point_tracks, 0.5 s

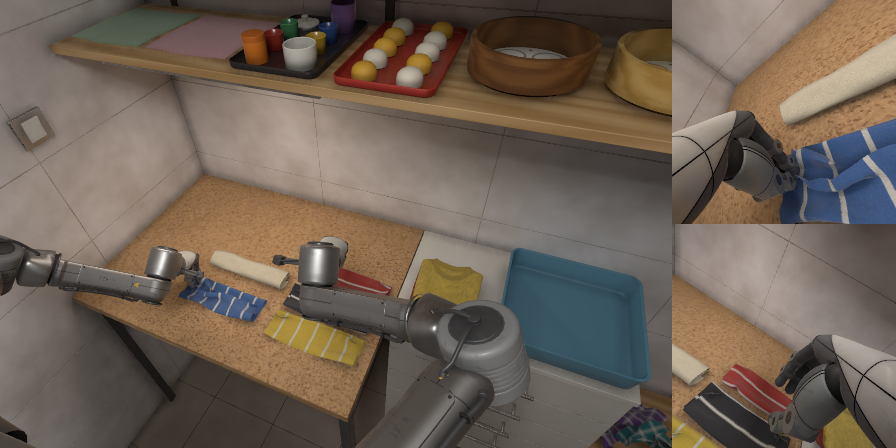R -26 113 1000, -6 61 79, 31 -74 60, 32, tips 15 26 134, 25 75 135, 6 74 135, -11 43 71. L -437 177 1258, -10 74 67, -2 67 -74, 0, tips 17 -42 135, 27 -53 135, 8 -54 136, -11 -46 60. Base. Camera 1806, -5 -72 -69
0: (326.5, 241.0, 0.906)
1: (320.9, 278.2, 0.985)
2: (327.8, 261.0, 1.016)
3: (0.015, 0.026, 0.134)
4: (0.025, 0.075, 0.135)
5: (0.006, 0.074, 0.135)
6: (-0.011, 0.043, 0.071)
10: (186.5, 253.8, 1.178)
11: (191.3, 283.3, 1.250)
12: (193.2, 278.3, 1.265)
13: (0.017, -0.042, 0.135)
14: (0.027, -0.053, 0.135)
15: (0.008, -0.054, 0.136)
16: (-0.011, -0.046, 0.060)
base: (0.000, 0.000, 0.000)

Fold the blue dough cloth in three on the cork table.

0: (326.7, 241.1, 0.906)
1: (321.0, 278.3, 0.985)
2: (328.0, 261.0, 1.016)
3: (0.015, 0.027, 0.134)
5: (0.006, 0.075, 0.135)
6: (-0.011, 0.043, 0.070)
10: (186.5, 255.2, 1.179)
11: (191.3, 284.6, 1.252)
12: (193.1, 279.5, 1.267)
13: (0.019, -0.062, 0.127)
14: (0.023, -0.043, 0.132)
15: (0.006, -0.044, 0.131)
16: (-0.011, -0.045, 0.060)
